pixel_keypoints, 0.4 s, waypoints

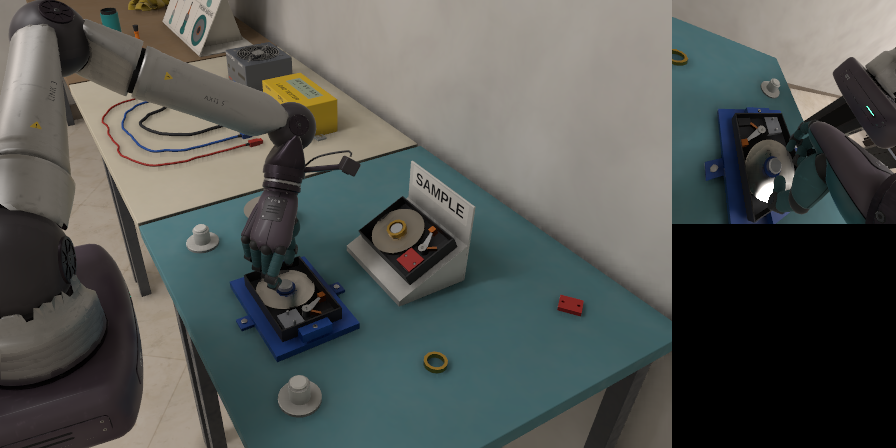R -85 83 957, -1 81 59, -26 56 -78, 24, tips 17 19 107, 17 74 108, 6 44 74, -10 40 66, -21 40 58. Base. Camera 668, -1 -82 -58

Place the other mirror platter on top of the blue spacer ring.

R441477495451557494441582494t500500500i500500500m500500499r500500500l500499501 B499500500
